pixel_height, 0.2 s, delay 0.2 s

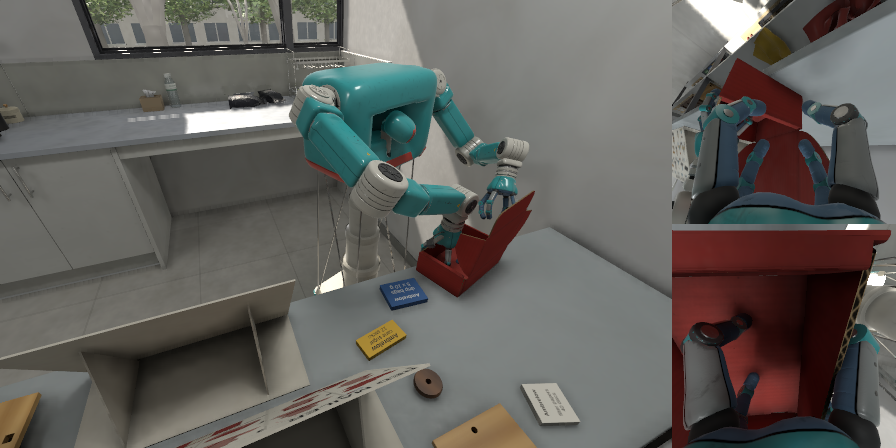R 321 615 706, -3 100 5, 11 -5 99, 86, tips 0 -52 122, 49 0 123, 0 48 123, -53 0 122. L 499 520 794, -23 83 -51, 78 47 41, 56, tips 0 35 124, 35 0 123, 0 -34 123, -34 0 123. Base. Camera 630, 0 57 82, 100 0 0

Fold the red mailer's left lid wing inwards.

R437260004503500504497t500503501i500500500m500500500r505500501 L501219109485476517501t500500500i501500500m500500500r500500500 B500500500
